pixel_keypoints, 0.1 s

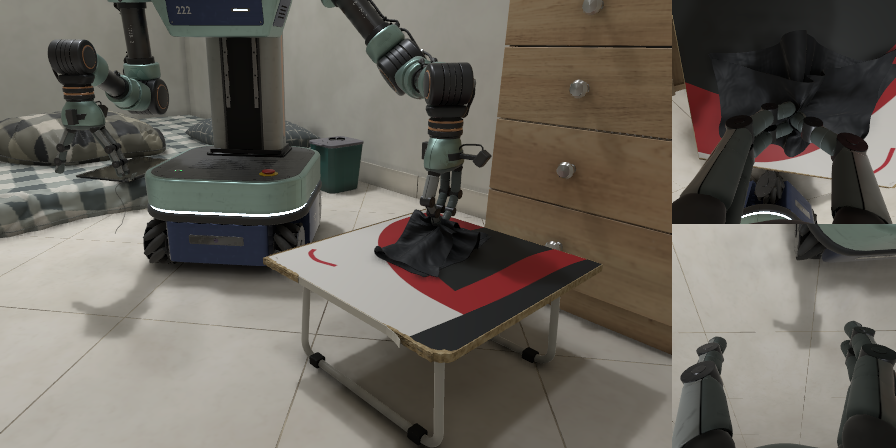R -544 -124 1115, -1 94 33, 99 4 -10, 126, tips 0 -75 146, 12 74 147, -12 74 147. L 192 -15 922, 2 94 35, -67 27 -70, 0, tips 0 16 143, 12 4 144, -12 3 143. Camera 559, 0 -94 -34

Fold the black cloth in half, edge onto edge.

R247334500225414500287417500 L606387499600486499606481499t500482491i500514492m500512493
